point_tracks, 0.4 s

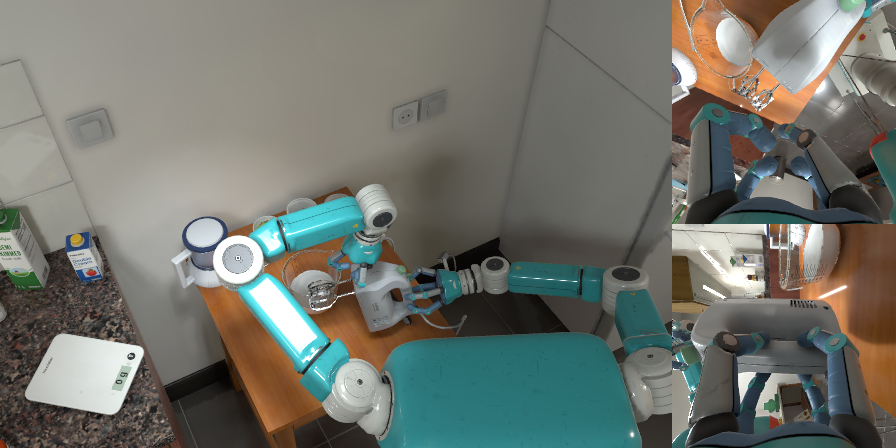R 175 169 1726, -97 22 5, 22 97 7, 44, tips 0 -29 122, 28 0 122, 0 28 122, -30 0 123. L 38 108 1563, -19 67 72, 97 3 22, 6, tips 0 0 123, 19 0 91, 0 -19 91, -19 0 91. Base. Camera 1561, -3 -66 -75
0: (456.5, 282.7, 1.720)
1: (404.7, 280.5, 1.723)
2: (410.4, 306.0, 1.728)
3: (0.000, -0.029, 0.122)
4: (0.028, 0.000, 0.122)
5: (0.000, 0.028, 0.122)
6: (-0.030, 0.000, 0.123)
10: (364.7, 236.7, 1.476)
11: (358.5, 272.7, 1.566)
12: (346.7, 272.5, 1.560)
13: (0.000, 0.000, 0.123)
14: (0.019, 0.000, 0.091)
15: (0.000, -0.019, 0.091)
16: (-0.019, 0.000, 0.091)
base: (0.000, 0.000, 0.000)

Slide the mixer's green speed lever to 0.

0: (447.3, 268.3, 1.686)
1: (398.7, 285.4, 1.709)
2: (409.7, 302.4, 1.713)
3: (0.000, 0.002, 0.105)
4: (-0.013, 0.000, 0.095)
5: (0.000, -0.013, 0.094)
6: (0.012, 0.000, 0.095)
10: (367.0, 236.9, 1.479)
11: (360.7, 272.7, 1.569)
12: (349.0, 272.5, 1.563)
